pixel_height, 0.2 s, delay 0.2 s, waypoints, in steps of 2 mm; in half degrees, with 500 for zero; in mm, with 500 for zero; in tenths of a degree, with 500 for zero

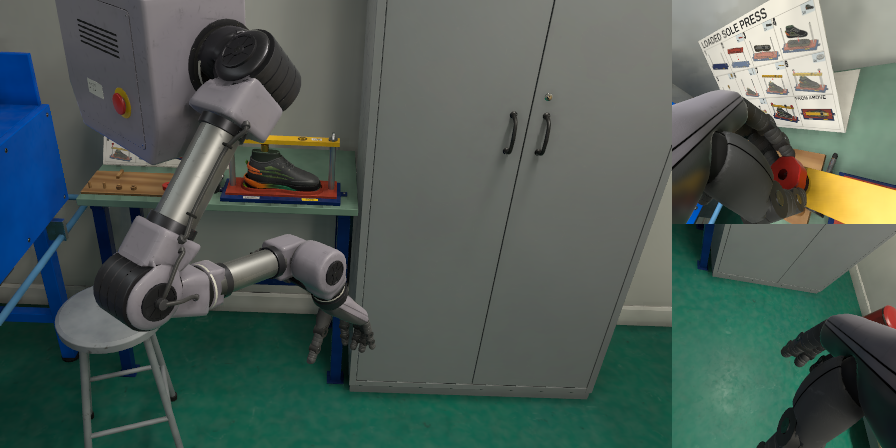R 25 808 884, -14 96 -26, 63 29 72, 96, tips 15 -12 123, 26 105 124, 5 106 125, -16 106 122, -40 102 103. L -285 695 1714, 0 100 0, 70 0 -71, 28, tips 16 -26 124, 22 -68 125, 5 -69 124, -12 -43 55, -28 -40 51. Base. Camera 1691, 2 51 86, 100 -4 0

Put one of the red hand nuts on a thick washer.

R330348441t500500500i500500500 L230126497500502500486t502476492i499510498m500511496r500501501l500500500 B500500500
